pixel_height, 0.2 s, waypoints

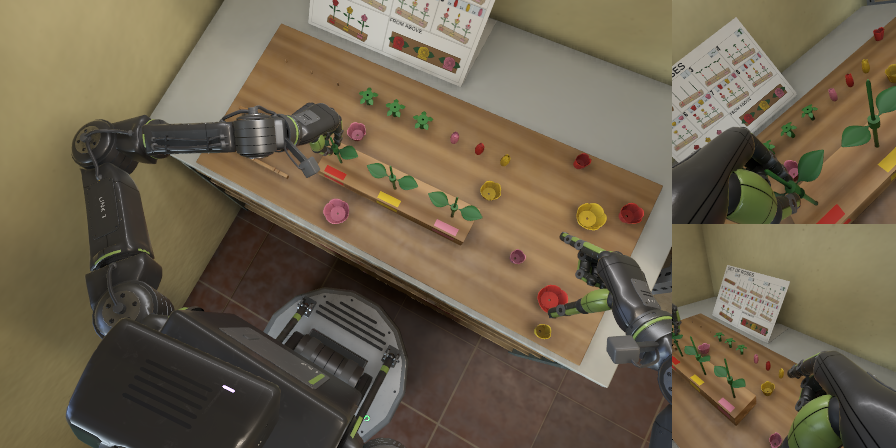R 246 740 76, -50 84 18, 21 -8 97, 72, tips 15 -12 123, 16 105 124, 6 44 74, -10 40 66, -22 39 60. L -125 870 358, 11 99 -7, -67 2 -74, 2, tips 15 -34 125, 16 -57 127, 7 -44 68, -10 -41 60, -22 -41 54. Base. Camera 1017, -13 97 22, 99 14 0

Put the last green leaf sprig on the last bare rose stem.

R561274277500500500499t500500500i500500500m500500500r500499500l501500500 L332146135500500500498t501495499i501506498m500500500r500500499l501500499 B500500500
